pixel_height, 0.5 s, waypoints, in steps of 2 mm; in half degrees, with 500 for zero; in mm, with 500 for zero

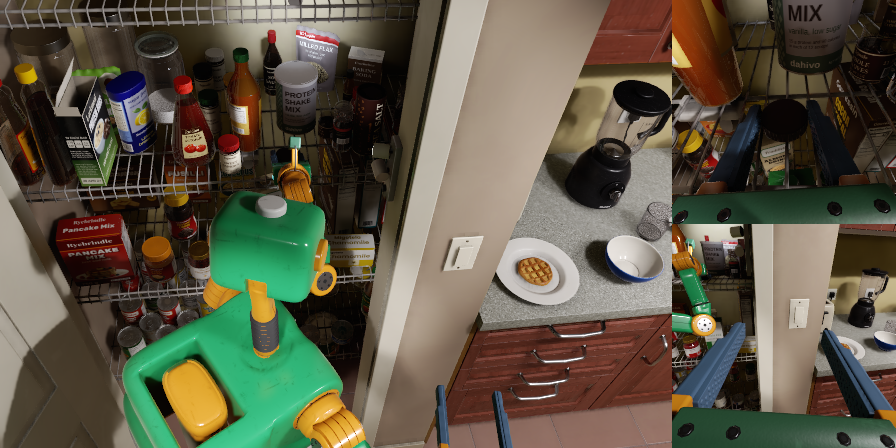R 255 851 406, 6 7 100, 100 5 -6, 80. L -74 910 1039, -17 35 92, 98 -1 18, 46. Camera 2213, 4 74 67, 100 -5 0

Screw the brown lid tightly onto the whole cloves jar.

R468396681 L273153672496477505490
